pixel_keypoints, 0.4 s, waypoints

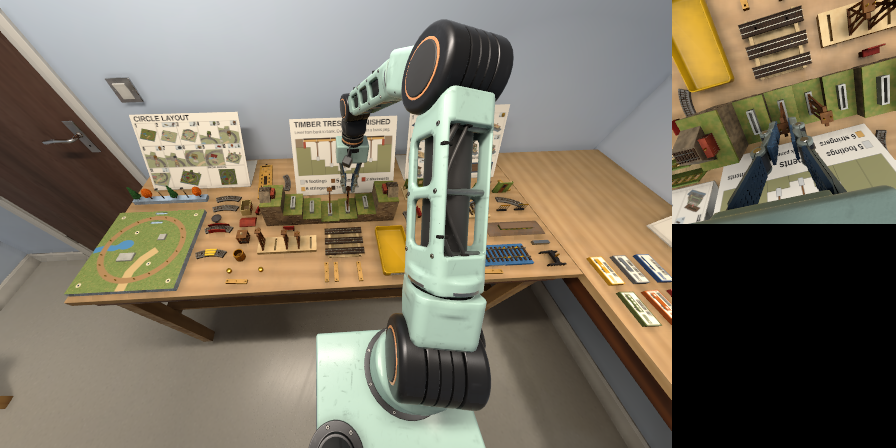R 45 -136 807, -2 61 79, -100 4 -5, 18. Base. Camera 698, 0 -61 -79

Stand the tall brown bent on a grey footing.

R514401502519442502504443501 B500500500
